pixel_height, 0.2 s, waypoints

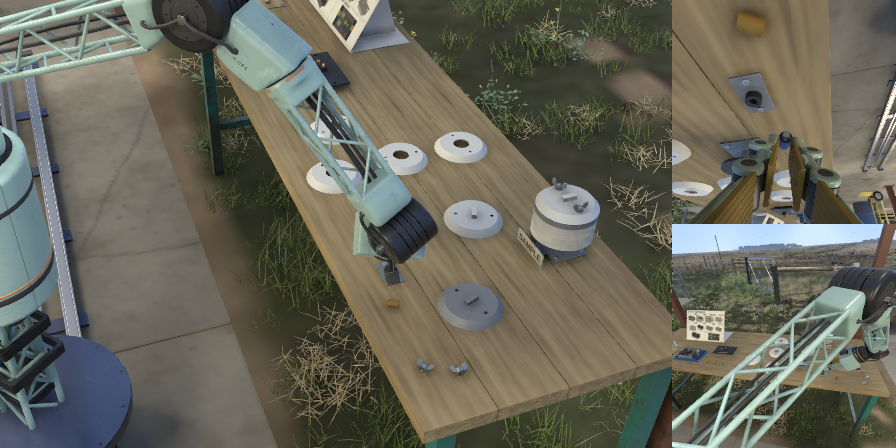R 79 1118 1306, -10 69 71, -99 -12 -3, 13. Base. Camera 1201, 0 63 77, 100 -1 0

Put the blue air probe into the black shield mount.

R375226111485509508487 B500500500
